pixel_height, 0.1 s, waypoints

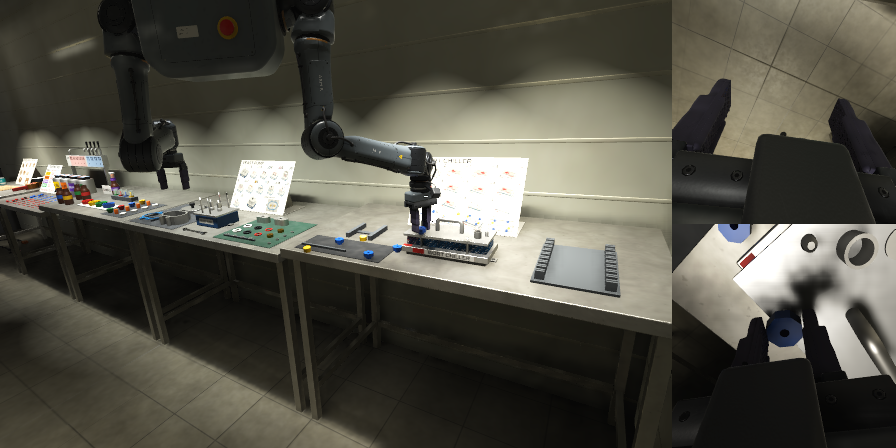R 249 401 1166, 0 100 0, 88 0 48, 34. L -634 245 1402, 0 100 0, 94 0 -33, 94. Base. Camera 505, -2 30 95, 100 8 0

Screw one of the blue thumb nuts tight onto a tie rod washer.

R420226104499500500503 L174185259 B500500500
